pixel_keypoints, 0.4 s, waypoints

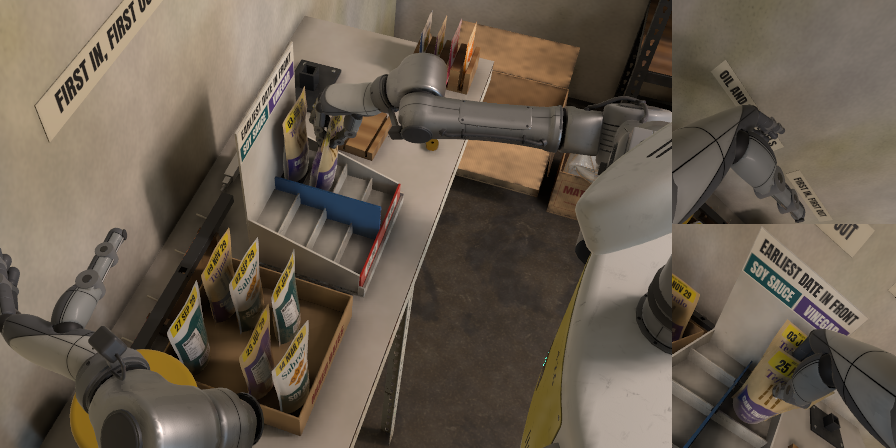R -15 -154 1503, -25 53 81, -92 -39 -3, 1, tips 17 40 135, 25 57 136, 7 56 136, -12 52 132. L -275 25 806, -9 -80 59, 97 -21 -14, 104, tips 9 10 133, 25 -112 135, 7 -113 135, -11 -113 131. Base. Camera 1294, 0 -61 -79

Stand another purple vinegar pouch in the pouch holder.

R507315507494380506487376506t501510497i499494498m500497498r500500499 L204701500278516500163555500
